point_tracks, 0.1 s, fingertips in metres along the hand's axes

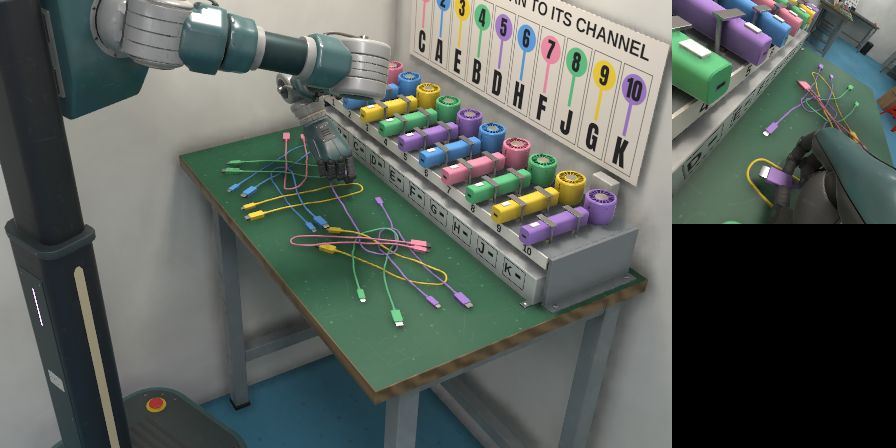R 11 -94 1718, 12 76 64, 49 51 -70, 3, tips 18 34 105, 19 60 107, 7 45 62, -10 43 56, -22 42 50. Base. Camera 892, 0 -83 -55
0: (333.2, 131.6, 1.642)
1: (337.6, 176.2, 1.726)
2: (343.1, 181.4, 1.710)
3 thumb: (0.018, 0.034, 0.105)
4 index: (0.019, 0.060, 0.107)
5 middle: (0.007, 0.045, 0.062)
6 ring: (-0.010, 0.043, 0.056)
7 little: (-0.022, 0.042, 0.050)
base: (0.000, 0.000, 0.000)

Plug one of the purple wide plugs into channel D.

0: (338.2, 130.0, 1.646)
1: (342.9, 175.0, 1.730)
2: (347.4, 179.5, 1.715)
3 thumb: (0.019, 0.040, 0.102)
4 index: (0.019, 0.051, 0.103)
5 middle: (0.007, 0.045, 0.063)
6 ring: (-0.010, 0.043, 0.055)
